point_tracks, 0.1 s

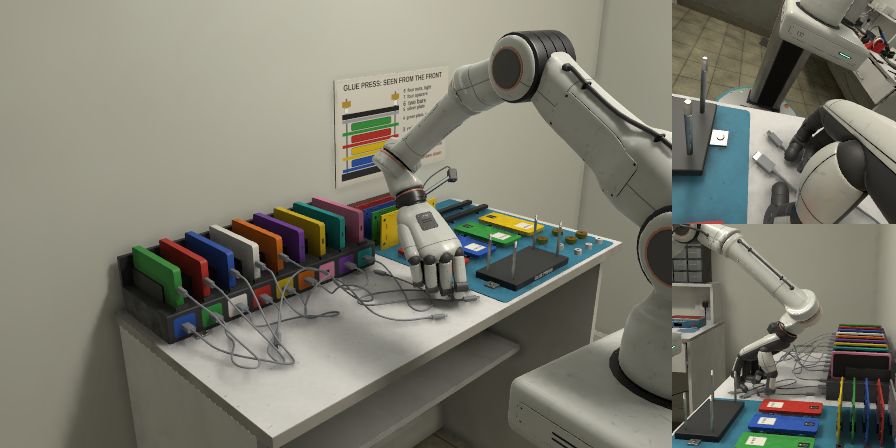R 225 144 1288, 16 91 39, 28 34 -90, 18, tips 24 39 155, 24 96 156, 9 61 106, -14 57 93, -30 55 85. Base. Camera 572, -2 -94 -34
0: (439.6, 240.8, 1.241)
1: (441.3, 289.5, 1.305)
2: (449.4, 297.7, 1.271)
3: (0.024, 0.039, 0.155)
4: (0.024, 0.096, 0.156)
5: (0.009, 0.061, 0.106)
6: (-0.014, 0.057, 0.093)
7: (-0.030, 0.055, 0.085)
base: (0.000, 0.000, 0.000)

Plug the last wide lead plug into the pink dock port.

0: (442.7, 240.6, 1.253)
1: (445.7, 290.7, 1.311)
2: (452.7, 298.1, 1.276)
3: (0.025, 0.041, 0.155)
4: (0.024, 0.097, 0.156)
5: (0.009, 0.061, 0.105)
7: (-0.030, 0.055, 0.084)
